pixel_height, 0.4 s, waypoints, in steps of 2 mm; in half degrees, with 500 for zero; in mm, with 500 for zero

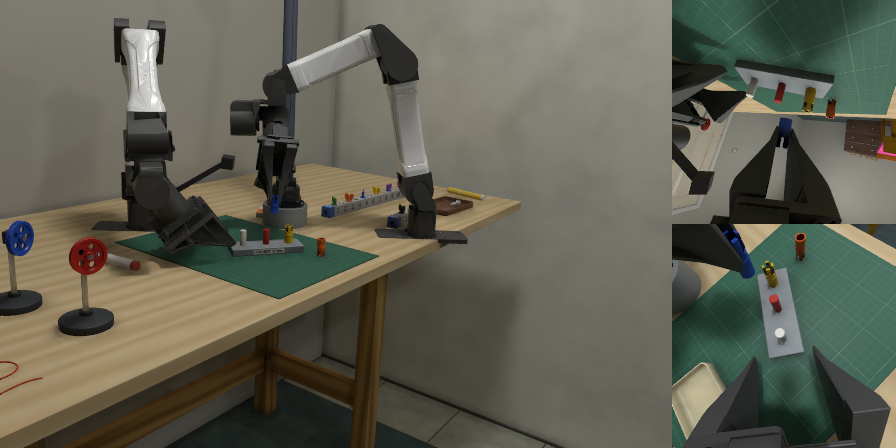R -188 348 1144, 57 79 22, 34 1 -94, 71. L -104 292 1201, 10 62 -78, 98 7 18, 15. Camera 1186, 1 27 96, 100 -5 0

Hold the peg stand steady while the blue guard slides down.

R225234419500500500500 L270207442488491508498
